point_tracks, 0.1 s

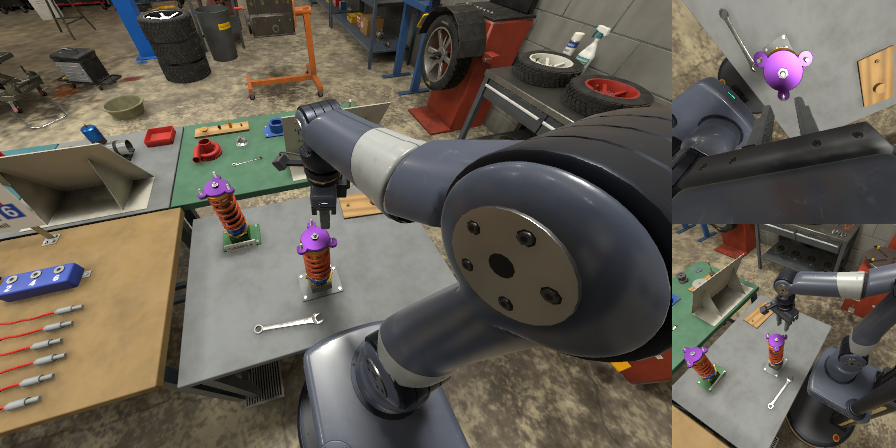R -25 -16 566, -1 61 79, -3 -79 61, 32. Base. Head -16 52. Camera 802, 0 -62 -78
0: (322.4, 175.8, 0.471)
1: (324.2, 225.0, 0.550)
2: (324.2, 207.3, 0.582)
base: (0.000, 0.000, 0.000)
head: (-0.272, 0.902)

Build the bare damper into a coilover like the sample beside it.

0: (343.2, 166.4, 0.446)
1: (342.1, 219.4, 0.525)
2: (341.1, 201.2, 0.557)
